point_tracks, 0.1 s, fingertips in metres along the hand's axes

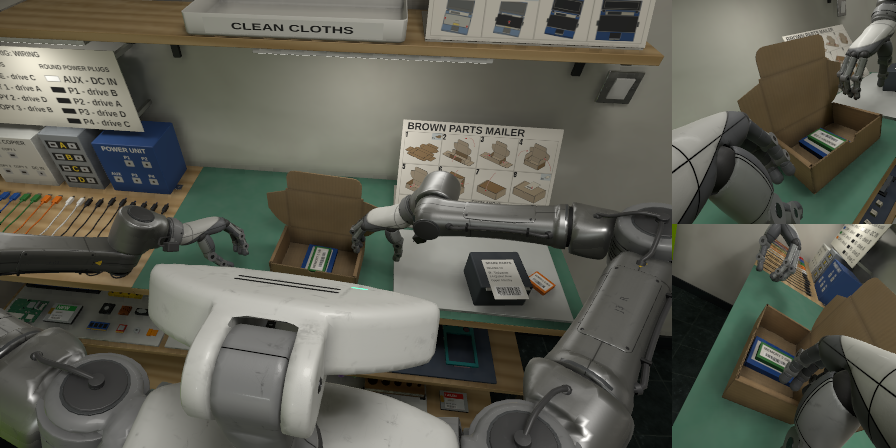R 97 67 953, 0 71 70, -91 -29 30, 78, tips 11 4 134, 25 98 135, 7 98 135, -11 98 131. L -236 77 937, 44 70 56, -52 71 -47, 27, tips 15 -29 134, 25 -72 136, 7 -72 135, -11 -74 132. Base. Camera 1661, 0 -72 -70
0: (379.7, 214.3, 0.869)
1: (395.3, 257.4, 0.939)
2: (356.8, 244.6, 0.968)
3 thumb: (0.011, 0.004, 0.134)
4 index: (0.025, 0.098, 0.135)
5 middle: (0.007, 0.098, 0.135)
6 ring: (-0.011, 0.098, 0.131)
10: (202.4, 219.9, 0.870)
11: (227.9, 263.6, 0.926)
12: (240.9, 248.5, 0.949)
13 thumb: (0.015, -0.029, 0.134)
14 index: (0.025, -0.072, 0.136)
15 middle: (0.007, -0.072, 0.135)
16 ring: (-0.011, -0.074, 0.132)
base: (0.000, 0.000, 0.000)

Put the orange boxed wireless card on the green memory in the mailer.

0: (404.9, 213.6, 0.860)
1: (418.6, 258.2, 0.927)
2: (380.0, 243.4, 0.961)
4 index: (0.024, 0.097, 0.135)
10: (202.7, 219.9, 0.871)
11: (228.2, 263.5, 0.927)
12: (241.1, 248.5, 0.949)
15 middle: (0.006, -0.072, 0.135)
